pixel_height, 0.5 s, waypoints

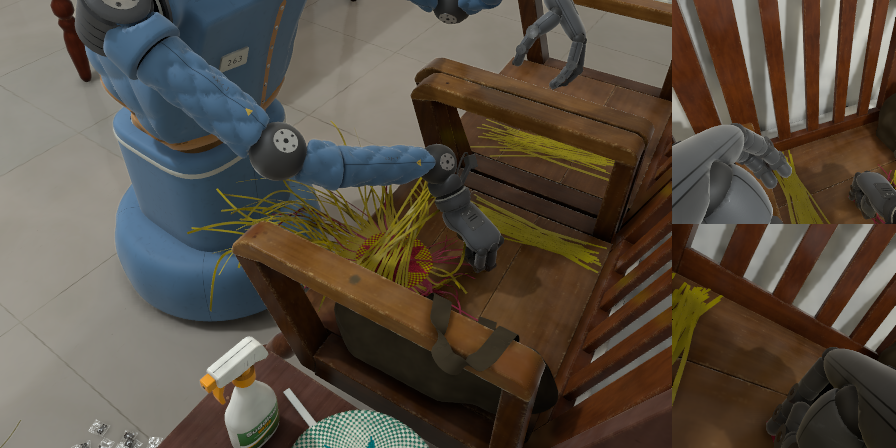R 276 845 737, 10 99 -2, 61 -8 -79, 0, tips 23 43 81, 24 47 124, 6 44 75, -13 40 66. L 362 539 929, -48 83 -28, -79 -26 56, 60, tips 17 -9 124, 27 -85 125, 6 -85 125, -16 -85 121. Camera 859, 0 71 71, 100 0 0

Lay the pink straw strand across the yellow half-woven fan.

R465263012502505507500t500501500i500500501m500500500r500500500 L538069321500500500499t500500500i500500500m500500500r500500500
